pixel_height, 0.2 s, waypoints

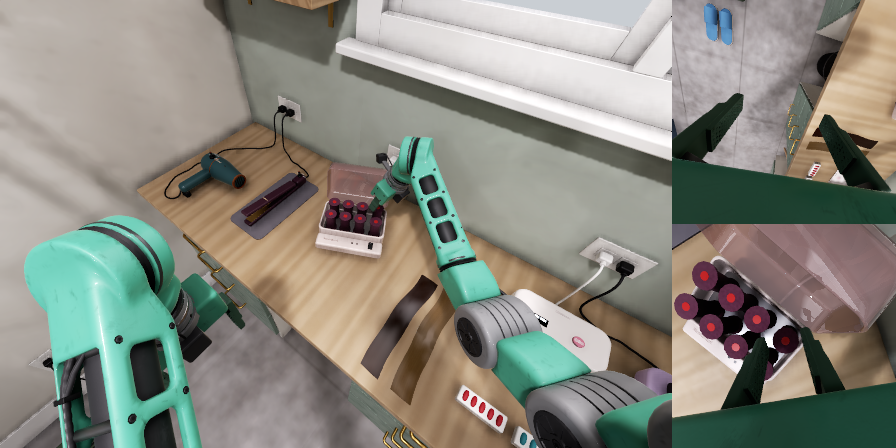R 126 631 582, -23 94 26, 75 0 66, 42. L -196 457 120, 0 100 0, 62 0 78, 104. Camera 730, 0 78 62, 100 0 0

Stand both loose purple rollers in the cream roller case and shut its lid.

R376191148510491496500
